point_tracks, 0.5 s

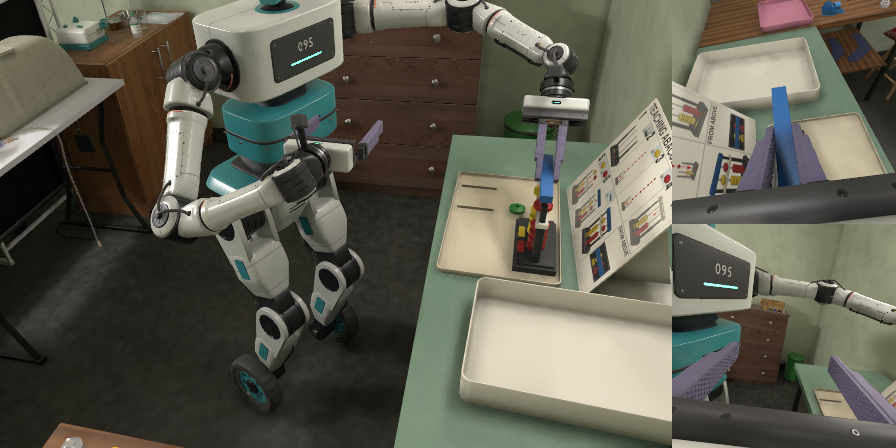R 21 -203 1201, 36 -50 79, 93 14 -33, 128. L 438 -101 1210, -17 97 -16, -96 -12 27, 23. Base. Camera 1645, -6 -81 -58
0: (323.5, 147.7, 1.106)
1: (312.2, 121.4, 1.226)
2: (379.6, 127.2, 1.176)
10: (552.4, 120.0, 1.230)
11: (535.1, 173.5, 1.216)
12: (557.0, 175.6, 1.204)
base: (0.000, 0.000, 0.000)

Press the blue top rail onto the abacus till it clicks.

10: (551.7, 123.8, 1.235)
11: (536.9, 177.2, 1.220)
12: (554.2, 178.9, 1.211)
